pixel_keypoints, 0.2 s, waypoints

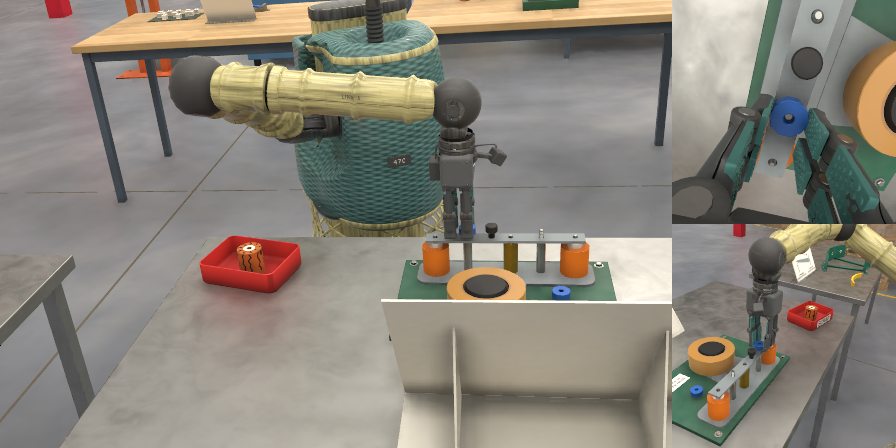R 226 0 1417, 10 89 44, -21 45 -87, 30. Camera 754, -10 -89 -44

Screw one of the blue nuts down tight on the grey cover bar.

R622407504628491498616503509
